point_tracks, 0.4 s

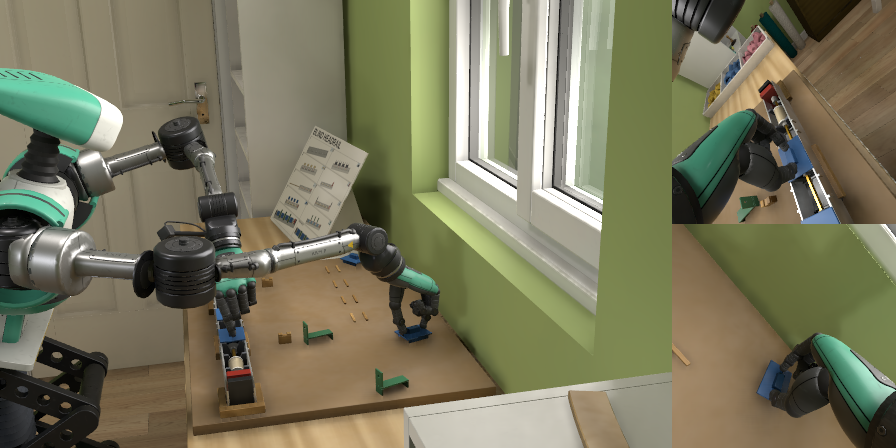R 146 190 1540, 5 96 29, 88 -18 44, 17, tips 15 24 124, 16 69 126, 6 44 75, -10 40 66, -21 39 60. L -190 185 1482, 13 94 33, -18 -30 94, 10, tips 15 -29 124, 15 -62 126, 7 -45 63, -10 -43 56, -22 -42 51. Base. Camera 686, -4 -95 -30
0: (411.2, 263.7, 1.504)
1: (404.1, 325.8, 1.531)
2: (420.6, 321.2, 1.548)
3: (0.015, 0.024, 0.124)
4: (0.016, 0.069, 0.126)
5: (0.006, 0.044, 0.075)
6: (-0.010, 0.040, 0.066)
7: (-0.021, 0.039, 0.060)
10: (218.8, 264.1, 1.443)
11: (229.9, 321.4, 1.496)
12: (231.0, 328.3, 1.468)
13: (0.015, -0.029, 0.124)
14: (0.015, -0.062, 0.126)
15: (0.007, -0.045, 0.063)
16: (-0.010, -0.043, 0.056)
17: (-0.022, -0.042, 0.051)
base: (0.000, 0.000, 0.000)

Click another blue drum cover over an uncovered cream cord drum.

0: (411.0, 265.2, 1.505)
1: (404.6, 327.1, 1.532)
2: (419.9, 322.8, 1.547)
3: (0.015, 0.027, 0.124)
4: (0.015, 0.066, 0.126)
10: (218.7, 263.5, 1.443)
11: (230.0, 321.9, 1.491)
12: (230.7, 326.5, 1.472)
13: (0.016, -0.038, 0.122)
14: (0.017, -0.053, 0.123)
16: (-0.011, -0.043, 0.056)
